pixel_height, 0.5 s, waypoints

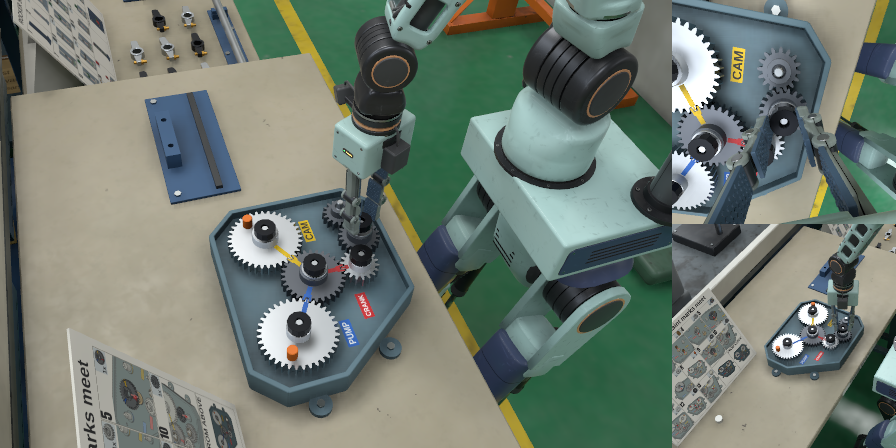R 90 727 653, 0 100 0, 71 -1 70, 31. Base. Camera 828, 5 75 65, 100 -7 0

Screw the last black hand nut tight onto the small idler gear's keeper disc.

R361212101500500500487
